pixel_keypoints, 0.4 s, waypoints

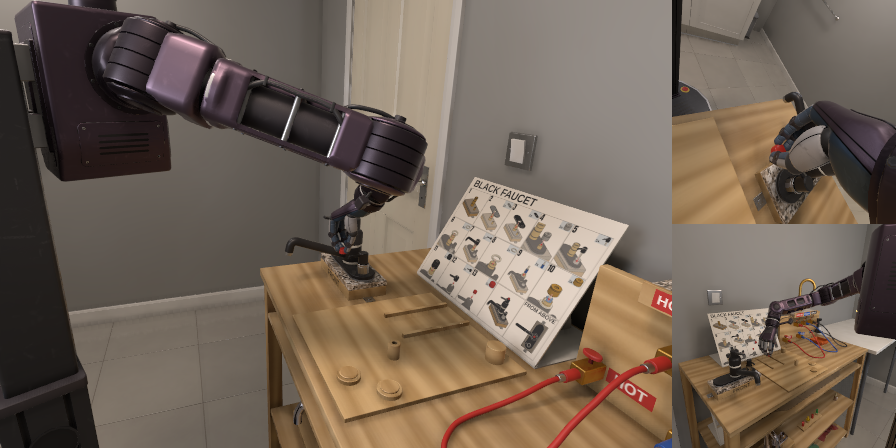R 16 51 886, -2 95 31, -77 -21 60, 9, tips 13 30 104, 18 51 105, 3 52 105, -11 46 103, -23 47 92. Base. Camera 474, 3 -95 -31

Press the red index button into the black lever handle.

R515410582516487583510484576t500516495i500491497m501492496r500500500 B500500500
